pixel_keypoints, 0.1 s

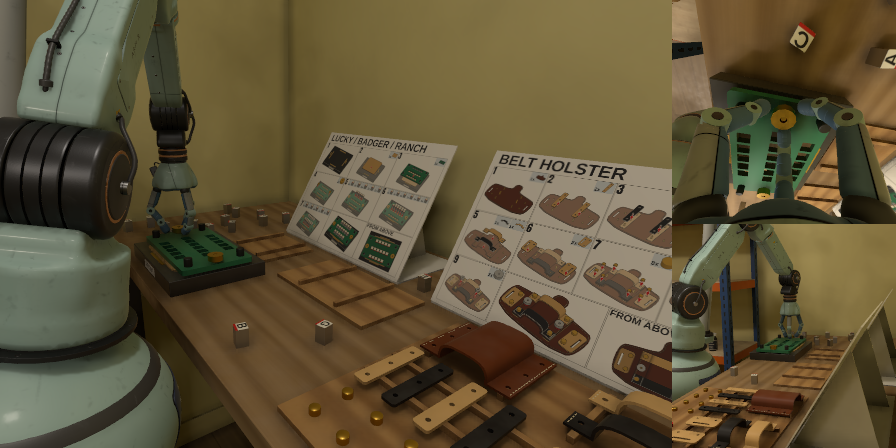R -363 5 968, -3 96 27, 94 -7 33, 37, tips 0 -27 147, 23 13 147, -23 13 146. Base. Camera 337, 3 -96 -27

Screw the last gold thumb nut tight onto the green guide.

R339425500330506485356498514t500500500i500500500m500500500
